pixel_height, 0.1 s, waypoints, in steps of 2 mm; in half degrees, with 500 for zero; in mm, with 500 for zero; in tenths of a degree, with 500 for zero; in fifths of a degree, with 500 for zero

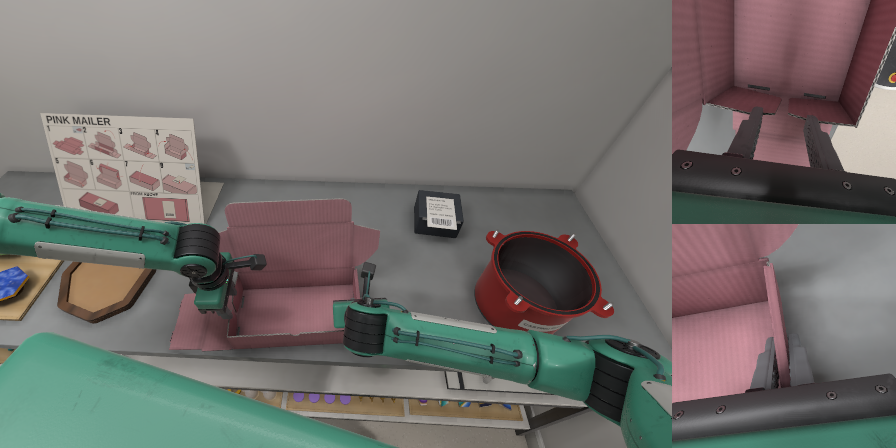R 51 684 351, 0 78 62, 100 -4 4, 11. L -235 645 331, 0 100 5, 2 5 -100, 44. Base. Head 16 49. Camera 1522, 0 75 66, 100 0 0

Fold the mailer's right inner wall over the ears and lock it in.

R358306408500503497497 L228303436501500501501 B500500500 E503501
